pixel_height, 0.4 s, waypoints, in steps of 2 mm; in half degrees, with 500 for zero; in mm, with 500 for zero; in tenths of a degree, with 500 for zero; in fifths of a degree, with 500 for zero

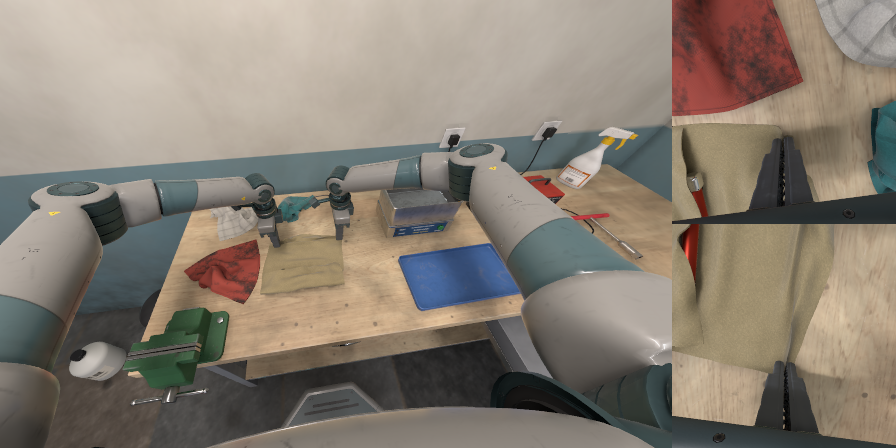R 12 666 533, 0 100 0, -14 0 99, 3. L -219 666 498, 0 100 1, -15 -1 99, 3. Base. Head -8 48. Camera 1579, 0 75 67, 100 0 0

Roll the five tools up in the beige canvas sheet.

R338236455500500500502 L276243455499500500499 B500500500
